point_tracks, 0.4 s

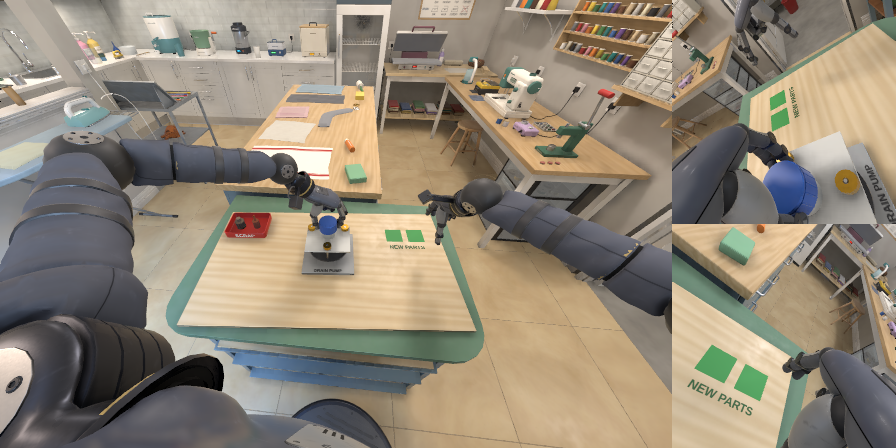R 294 5 670, 0 70 71, 13 -71 70, 96, tips 15 -12 123, 24 105 124, 6 106 125, -10 40 66, -22 39 60. L -23 0 677, 0 70 71, -98 16 -16, 46, tips 15 -15 124, 24 -76 125, 6 -77 125, -10 -43 56, -22 -41 51. Base. Head 22 46. Camera 647, 0 -70 -72
0: (447.6, 192.7, 0.585)
1: (437.1, 239.4, 0.630)
2: (430.1, 211.7, 0.711)
3: (0.015, -0.012, 0.123)
4: (0.024, 0.105, 0.124)
5: (0.006, 0.106, 0.125)
6: (-0.010, 0.040, 0.066)
7: (-0.022, 0.039, 0.060)
10: (326.4, 191.1, 0.591)
11: (316.5, 224.6, 0.672)
12: (338.1, 221.2, 0.682)
13: (0.015, -0.015, 0.124)
14: (0.024, -0.076, 0.125)
15: (0.006, -0.077, 0.125)
16: (-0.010, -0.043, 0.056)
17: (-0.022, -0.041, 0.051)
base: (0.000, 0.000, 0.000)
head: (0.385, 0.799)

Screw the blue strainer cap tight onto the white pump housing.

0: (447.6, 192.7, 0.585)
1: (437.1, 239.4, 0.630)
2: (430.0, 211.7, 0.711)
4: (0.024, 0.106, 0.125)
5: (0.006, 0.106, 0.126)
6: (-0.010, 0.041, 0.065)
10: (326.0, 192.0, 0.590)
11: (319.5, 220.8, 0.685)
12: (334.7, 226.2, 0.669)
13: (0.015, -0.037, 0.120)
14: (0.023, -0.066, 0.123)
15: (0.006, -0.065, 0.123)
17: (-0.021, -0.041, 0.052)
